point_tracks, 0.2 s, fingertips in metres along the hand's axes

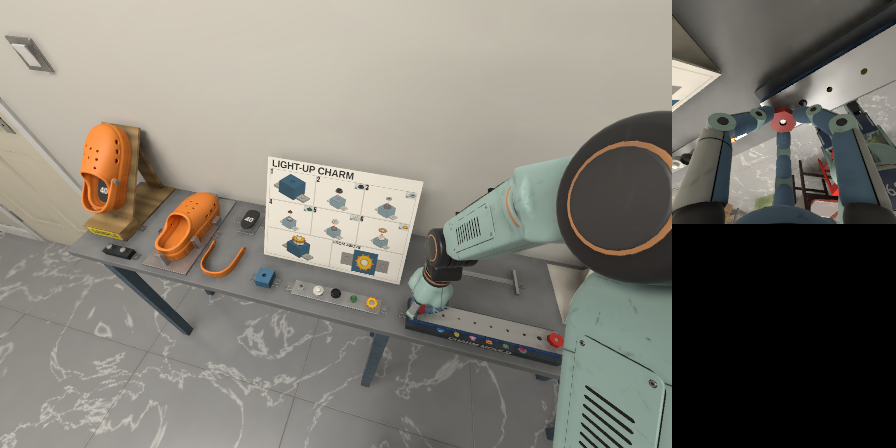R 211 207 705, 0 65 76, 24 73 -63, 25, tips 0 -21 146, 17 10 145, -18 10 146. Base. Camera 730, 0 -65 -76
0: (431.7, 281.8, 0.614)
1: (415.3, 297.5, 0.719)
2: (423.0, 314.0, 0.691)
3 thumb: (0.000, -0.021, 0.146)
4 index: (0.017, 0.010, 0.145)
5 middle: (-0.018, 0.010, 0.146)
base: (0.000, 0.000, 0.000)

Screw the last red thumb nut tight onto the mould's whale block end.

0: (431.8, 281.5, 0.614)
1: (416.6, 299.9, 0.714)
2: (421.8, 310.9, 0.695)
3 thumb: (0.000, -0.012, 0.142)
4 index: (0.008, 0.005, 0.140)
5 middle: (-0.008, -0.001, 0.139)
